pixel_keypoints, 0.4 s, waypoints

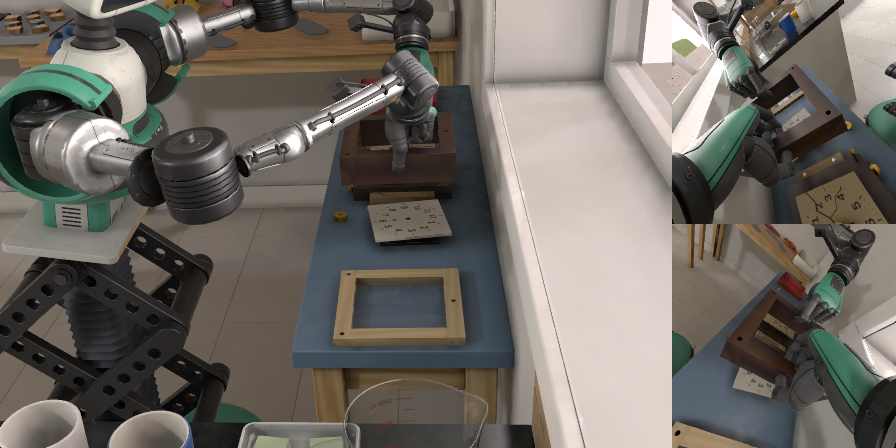R 101 -99 1337, 3 82 57, 8 -57 81, 11, tips 17 28 108, 18 62 109, 7 45 63, -10 42 56, -22 42 51. L 115 -171 1474, 1 93 37, 9 -37 92, 10, tips 18 -28 108, 18 -62 109, 6 -45 63, -10 -43 56, -22 -42 51. Base. Camera 1552, -7 -88 -47

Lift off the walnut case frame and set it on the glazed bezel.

R557357443559466449560455443t502524485i505478484m500499501r500501499l501500500 L560298445562402442563407448t502477486i504524483m500501500r500501501l500500500 B500500500
